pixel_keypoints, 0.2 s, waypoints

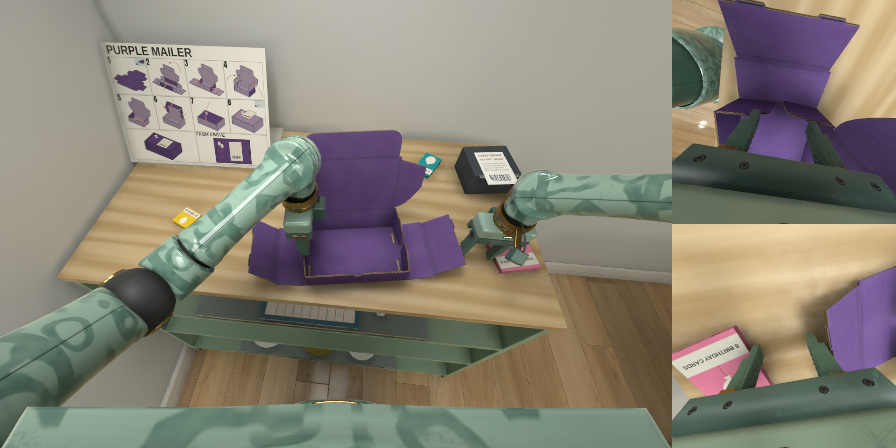R 319 65 659, -12 56 82, -99 -9 -8, 60. L -65 24 619, 0 57 82, 2 -82 57, 64. Base. Head 0 55. Camera 1398, 0 -57 -82

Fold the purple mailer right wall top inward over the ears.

R663484524646530521617529517 L463465515470498505467540516 B500500500
